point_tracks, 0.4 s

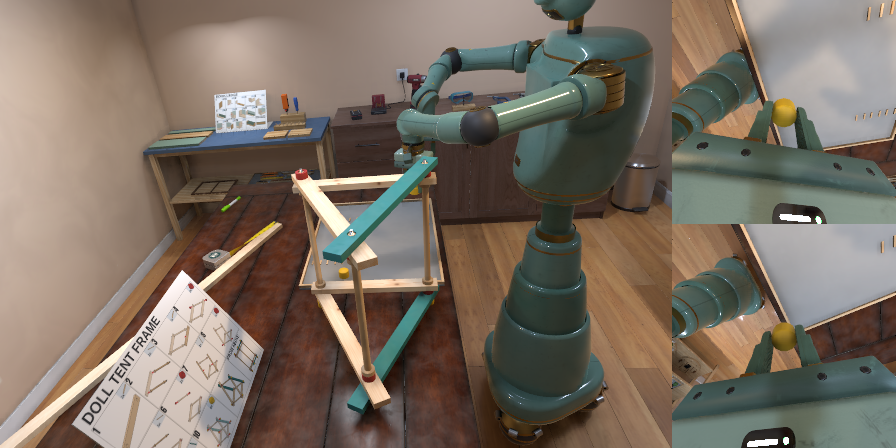R 323 -233 1583, 12 87 48, -94 -5 33, 31. L 250 -115 1416, 12 87 48, -84 -18 52, 31. Base. Camera 825, -12 -87 -48
0: (424.9, 124.8, 1.526)
1: (433.0, 157.7, 1.575)
2: (418.5, 157.6, 1.591)
10: (412.4, 151.2, 1.358)
11: (406.2, 185.7, 1.429)
12: (421.1, 187.9, 1.402)
base: (0.000, 0.000, 0.000)

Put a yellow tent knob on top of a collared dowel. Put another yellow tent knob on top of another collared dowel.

0: (428.9, 99.2, 1.431)
1: (432.5, 134.6, 1.490)
2: (426.9, 135.8, 1.486)
10: (404.3, 131.6, 1.251)
11: (398.9, 171.9, 1.310)
12: (413.1, 170.4, 1.307)
